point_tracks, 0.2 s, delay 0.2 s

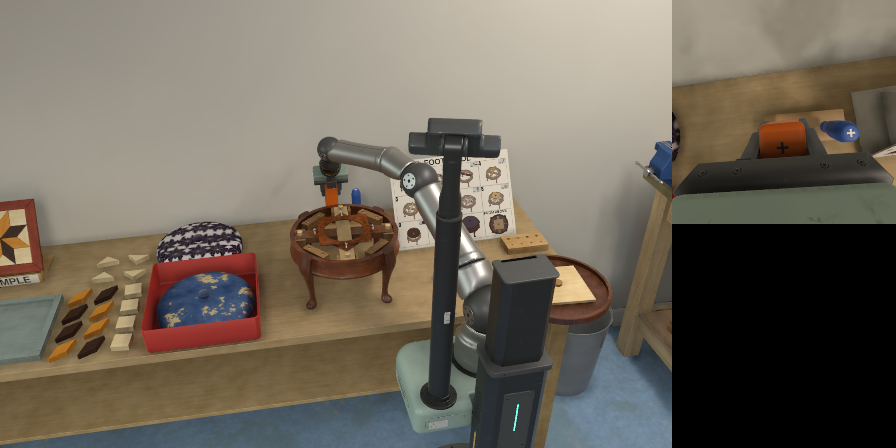R -17 -110 2110, 1 54 84, 100 -9 4, 42. Base. Camera 1224, -5 -84 -53
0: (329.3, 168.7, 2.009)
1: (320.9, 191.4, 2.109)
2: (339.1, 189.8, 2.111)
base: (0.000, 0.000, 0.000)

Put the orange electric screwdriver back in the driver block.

0: (329.5, 173.0, 2.018)
1: (322.5, 195.4, 2.117)
2: (337.8, 194.1, 2.119)
